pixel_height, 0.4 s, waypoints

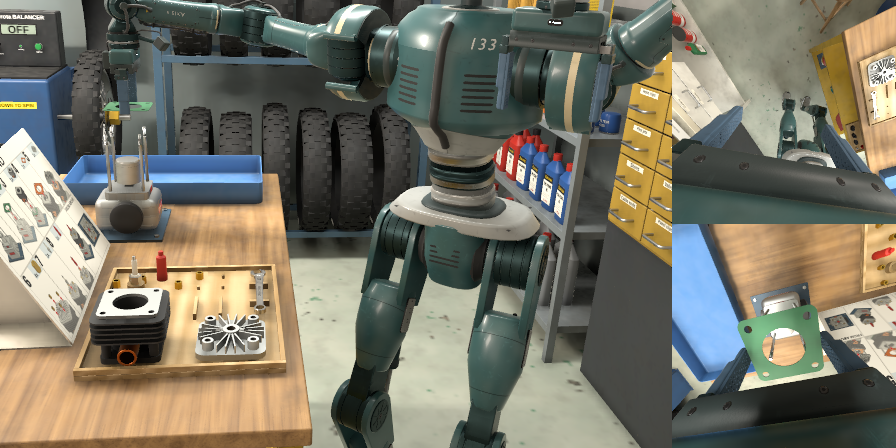R -445 327 1536, 1 100 -1, 11 -1 -99, 95. L 284 178 914, 0 100 0, -86 0 51, 110. Base. Camera 617, 1 36 93, 100 -3 0

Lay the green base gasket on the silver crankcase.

R127157168501502499497 L547105440 B500500500
